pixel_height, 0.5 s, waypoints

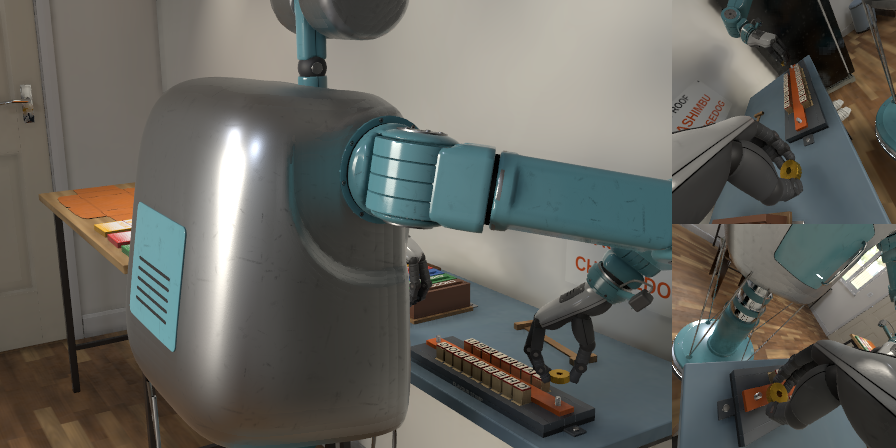R 311 516 1152, 1 100 1, -94 0 35, 22, tips 15 28 124, 24 65 126, 6 65 125. L 110 513 1496, 0 100 0, -80 0 59, 23, tips 15 -27 124, 24 -64 125, 6 -65 125. Base. Camera 589, -1 24 97, 100 3 0

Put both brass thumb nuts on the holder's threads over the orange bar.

R557382061499490500485t501512497i499493498m500496499 L437318068500488499485t501488497i499506499m500505498 B500500500
